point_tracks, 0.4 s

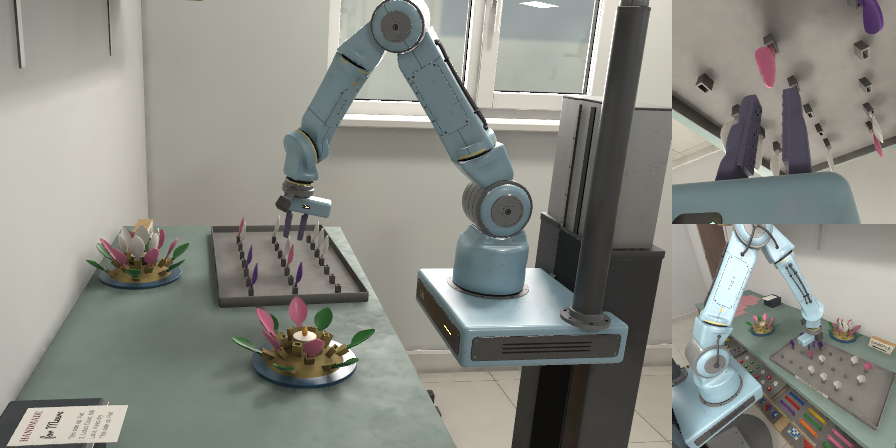R -102 18 1447, -20 94 28, -98 -20 -3, 19. Base. Camera 508, 4 -96 -27
0: (298.8, 178.9, 1.414)
1: (297.2, 232.9, 1.447)
2: (279.8, 229.3, 1.446)
base: (0.000, 0.000, 0.000)

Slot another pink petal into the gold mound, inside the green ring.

0: (299.1, 184.9, 1.416)
1: (297.5, 238.7, 1.450)
2: (280.1, 235.1, 1.449)
